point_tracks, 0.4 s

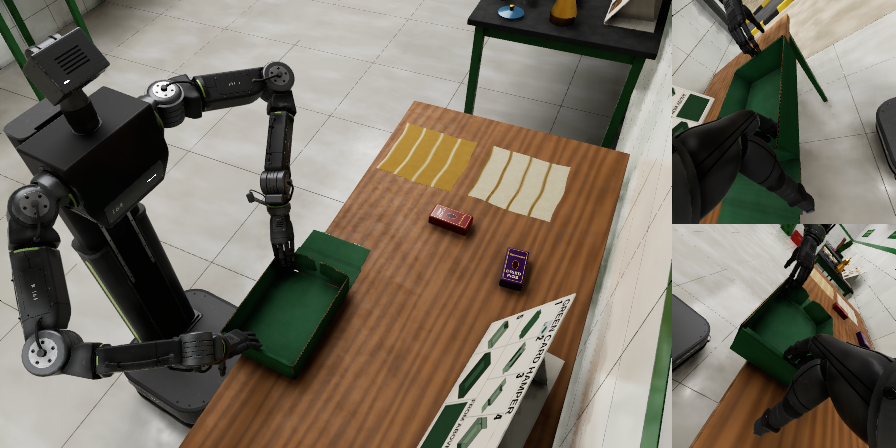R -238 318 1319, 3 70 71, 55 -61 57, 81, tips 13 -10 103, 18 90 104, 4 89 105, -10 90 102, -24 88 85. L -157 69 1565, 6 56 82, -6 -82 57, 81, tips 13 11 103, 18 -89 104, 4 -90 105, -10 -90 102, -23 -87 86. Base. Camera 2075, -7 -66 -75
0: (227.0, 327.5, 1.234)
1: (221.5, 371.8, 1.291)
2: (249.0, 340.5, 1.348)
3: (0.013, -0.010, 0.103)
4: (0.018, 0.090, 0.104)
5: (0.004, 0.089, 0.105)
6: (-0.010, 0.090, 0.102)
7: (-0.024, 0.088, 0.085)
10: (273.0, 223.3, 1.467)
11: (279.6, 232.5, 1.594)
12: (279.6, 262.4, 1.537)
13: (0.013, 0.011, 0.103)
14: (0.018, -0.089, 0.104)
15: (0.004, -0.090, 0.105)
16: (-0.010, -0.090, 0.102)
17: (-0.023, -0.087, 0.086)
base: (0.000, 0.000, 0.000)

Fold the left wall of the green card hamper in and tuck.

0: (227.1, 327.6, 1.234)
1: (221.6, 372.0, 1.291)
2: (249.1, 340.7, 1.349)
5: (0.004, 0.090, 0.105)
10: (274.1, 216.4, 1.445)
11: (280.8, 227.0, 1.571)
12: (280.6, 256.9, 1.513)
13: (0.013, 0.011, 0.104)
16: (-0.011, -0.090, 0.102)
17: (-0.024, -0.088, 0.085)
